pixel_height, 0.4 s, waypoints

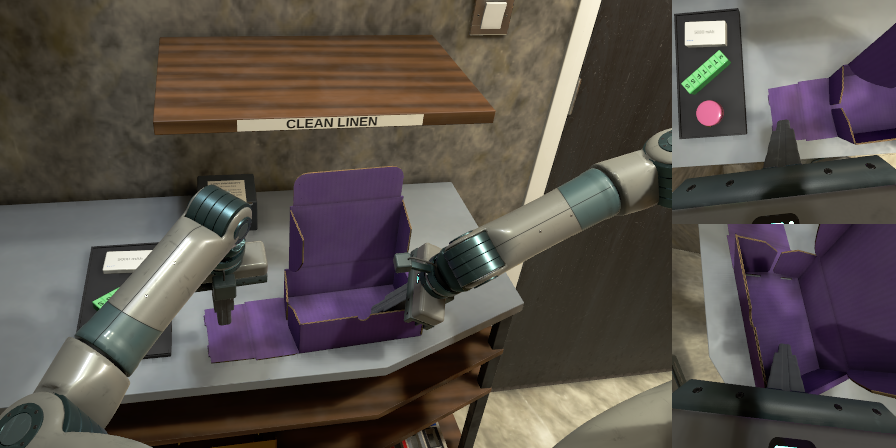R 127 808 848, -44 81 39, 12 -37 92, 0. L -138 756 769, -5 96 28, 97 -2 25, 0. Base. Camera 827, 4 59 81, 100 -6 0

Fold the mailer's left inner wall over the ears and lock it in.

R378316004498500498500 L191330033491500502500 B500500500
